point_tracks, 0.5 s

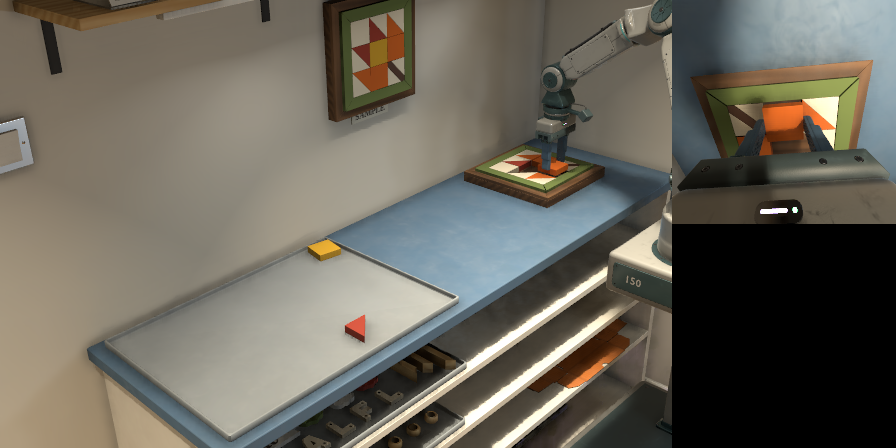R 559 -161 2193, 5 90 44, -72 33 -60, 54. Base. Camera 918, -5 -90 -44
0: (555.6, 115.8, 2.140)
1: (560.7, 156.2, 2.215)
2: (544.2, 164.5, 2.170)
base: (0.000, 0.000, 0.000)

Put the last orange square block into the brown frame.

0: (555.7, 120.5, 2.145)
1: (560.3, 160.9, 2.218)
2: (545.0, 168.8, 2.176)
